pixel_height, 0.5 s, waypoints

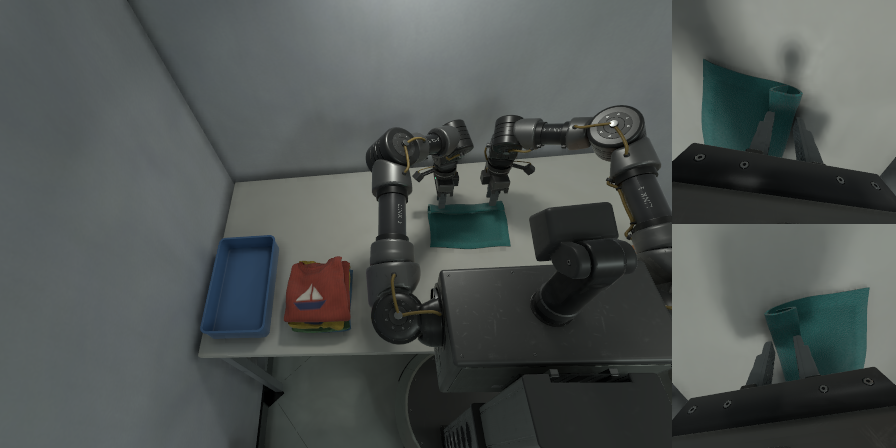R 370 1021 735, 0 99 -14, -3 -14 -99, 27. L 208 1021 741, -1 99 -14, 4 14 99, 28. Base. Camera 1074, -12 83 55, 99 14 0

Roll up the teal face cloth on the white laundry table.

R488202023492500500503 L439205022492500500503 B500500500
